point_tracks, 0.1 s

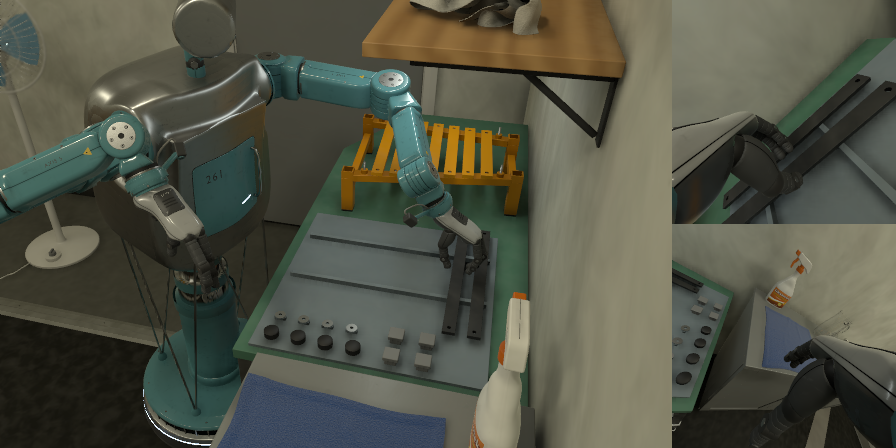R -233 68 945, 1 82 57, 69 41 -60, 96, tips 15 -12 123, 21 106 124, 4 106 125. L 267 89 1278, 1 82 57, -97 -14 22, 31, tips 15 -24 124, 24 -70 125, 7 -70 125. Base. Camera 852, -1 -82 -57
0: (177.8, 202.0, 0.877)
1: (171.0, 249.4, 0.980)
2: (210.0, 281.8, 0.910)
3: (0.015, -0.012, 0.123)
4: (0.021, 0.106, 0.124)
5: (0.004, 0.106, 0.125)
10: (464.4, 218.4, 1.210)
11: (446.0, 262.3, 1.283)
12: (469.7, 266.0, 1.272)
13: (0.015, -0.024, 0.124)
14: (0.024, -0.070, 0.125)
15: (0.007, -0.070, 0.125)
base: (0.000, 0.000, 0.000)

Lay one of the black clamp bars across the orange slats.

0: (177.7, 202.0, 0.877)
1: (171.0, 249.4, 0.980)
2: (210.0, 281.8, 0.911)
10: (464.1, 220.4, 1.213)
11: (445.7, 264.1, 1.286)
12: (469.6, 267.8, 1.275)
13: (0.016, -0.024, 0.124)
15: (0.007, -0.069, 0.125)
